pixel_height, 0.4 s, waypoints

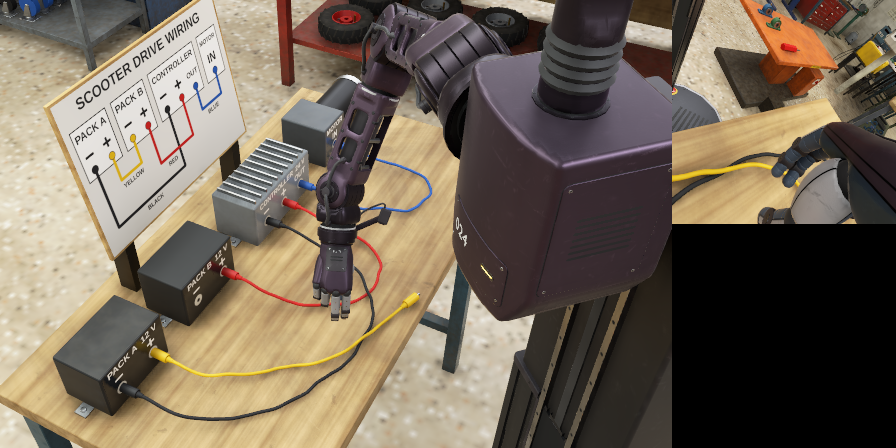R 2 992 864, -5 100 6, -5 6 -100, 26, tips 13 20 104, 20 59 105, 5 59 105, -8 34 56, -18 33 50. Base. Camera 1072, 0 68 73, 100 0 0

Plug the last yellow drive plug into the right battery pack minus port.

R400279082499415487499t500500500m500499500r500500500l500501499 B500500500
